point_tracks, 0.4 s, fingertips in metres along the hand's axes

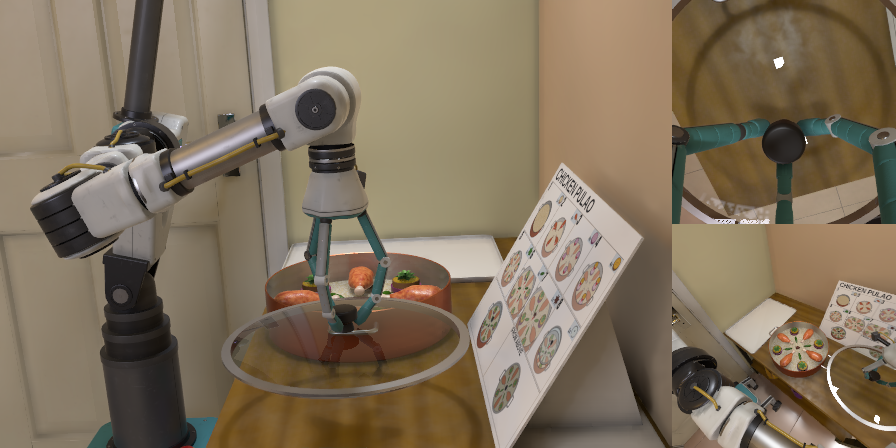R 10 125 1089, 7 97 25, 60 16 -78, 27, tips 0 -21 198, 17 10 199, -17 10 199. Base. Camera 549, -7 -97 -25
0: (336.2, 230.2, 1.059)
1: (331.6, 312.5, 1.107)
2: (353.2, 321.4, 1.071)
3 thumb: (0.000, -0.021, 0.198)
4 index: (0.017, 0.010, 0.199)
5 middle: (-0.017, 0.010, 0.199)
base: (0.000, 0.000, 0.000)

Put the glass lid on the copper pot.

0: (339.9, 197.5, 1.153)
1: (338.4, 275.7, 1.196)
2: (352.0, 280.5, 1.171)
3 thumb: (0.000, -0.004, 0.193)
4 index: (-0.005, -0.003, 0.190)
5 middle: (0.006, -0.003, 0.190)
